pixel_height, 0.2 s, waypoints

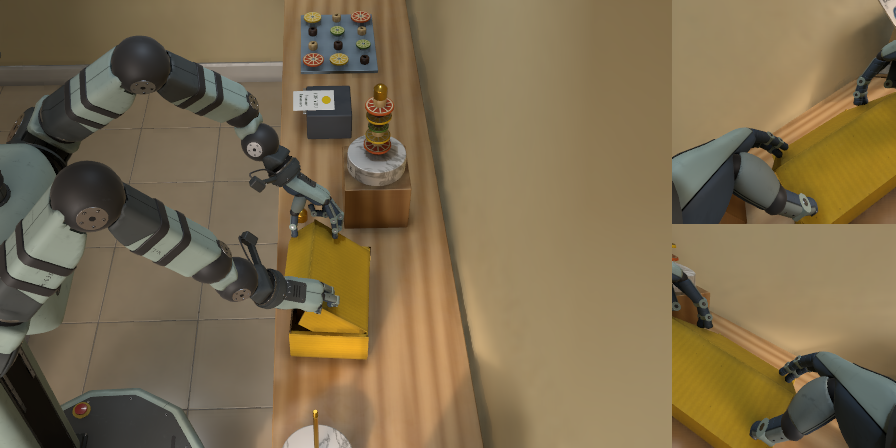R -45 1073 805, 7 91 41, 100 -4 -8, 62, tips 13 2 105, 20 77 106, 5 77 105, -8 34 54. L -39 1071 964, 2 91 -42, -100 3 3, 64, tips 12 -2 105, 20 -79 106, 5 -78 105, -8 -34 56. Base. Camera 1219, 0 74 68, 100 0 0

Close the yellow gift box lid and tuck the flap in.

R309300138500501489499t499500500i500500500m500501500r500500500 L313233141499500488492t500500499i500500499m500503500r500499500 B500500500
